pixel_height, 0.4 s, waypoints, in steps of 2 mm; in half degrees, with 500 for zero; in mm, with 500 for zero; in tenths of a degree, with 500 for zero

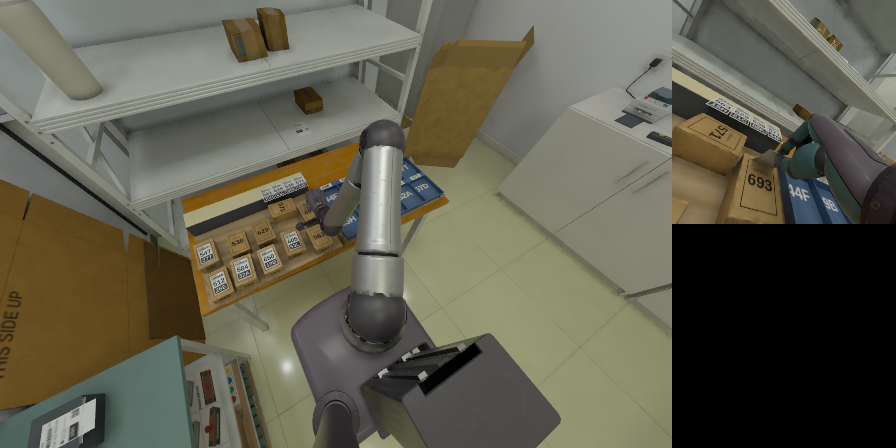R -116 745 612, -28 81 51, -28 -58 77, 0, tips 15 41 125, 17 52 126, 6 43 69, -10 41 61, -21 40 55. Base. Camera 1619, 0 83 56, 100 0 0

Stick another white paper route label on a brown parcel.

R310209420495500497500t500505498i501494498m500500500r500500501l500500500 B500500500
